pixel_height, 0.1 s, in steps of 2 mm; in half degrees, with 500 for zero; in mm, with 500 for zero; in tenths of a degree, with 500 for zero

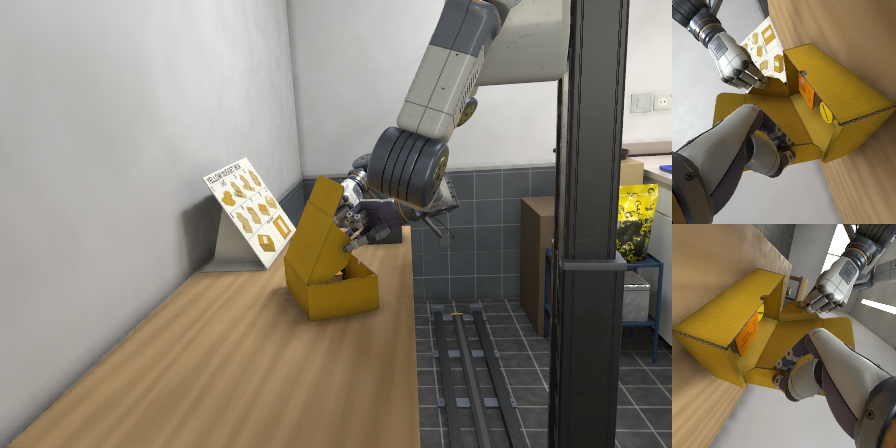R -57 326 1308, -84 47 -25, 29 0 -96, 0, tips 16 31 123, 23 44 123, 6 44 120, -10 43 56, -22 42 51. L -3 327 1125, -85 47 -25, 29 0 -96, 0, tips 16 -32 123, 23 -44 123, 6 -44 119, -10 -43 55, -22 -42 50. Base. Camera 1275, -2 24 97, 100 7 0

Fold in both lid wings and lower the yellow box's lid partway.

R326234462496500514500t502528488i494484491m499497499r500500500l500500500 L350255462496501514500t502471488i494515492m500503499r500500500l500500500 B500500500
